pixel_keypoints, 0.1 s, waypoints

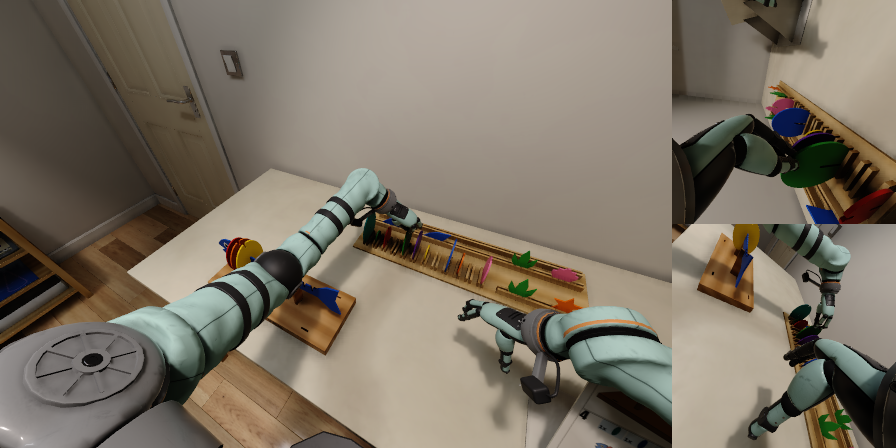R 263 207 467, 6 74 67, -35 -62 70, 81, tips 13 -11 103, 18 88 105, 3 89 106. L 200 13 722, 35 36 87, -84 -29 45, 0, tips 13 -33 105, 18 -46 106, 3 -46 106. Base. Head 30 37. Camera 1394, -5 -74 -67

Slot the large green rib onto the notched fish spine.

R671616501667712500625634500t500500499i500501500m500499500 L565474478566499484576503478t501493498i500504499m500503499 B501500500 E497500
